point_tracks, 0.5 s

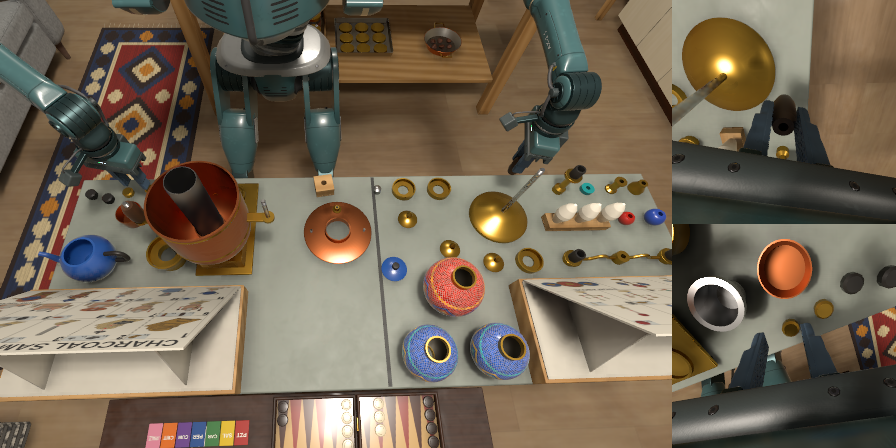R -454 -96 800, -2 43 90, -98 -17 6, 36. L 418 -141 810, -1 44 90, 23 -87 43, 23. Base. Camera 770, 2 -44 -90
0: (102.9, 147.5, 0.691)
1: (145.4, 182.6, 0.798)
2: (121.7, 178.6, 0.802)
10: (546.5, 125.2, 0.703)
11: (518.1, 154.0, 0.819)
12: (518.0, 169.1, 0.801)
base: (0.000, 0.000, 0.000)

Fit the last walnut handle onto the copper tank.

0: (114.9, 149.7, 0.733)
1: (154.4, 180.7, 0.843)
2: (130.3, 181.0, 0.841)
10: (496.1, 118.5, 0.645)
11: (472.4, 154.5, 0.757)
12: (471.8, 162.1, 0.749)
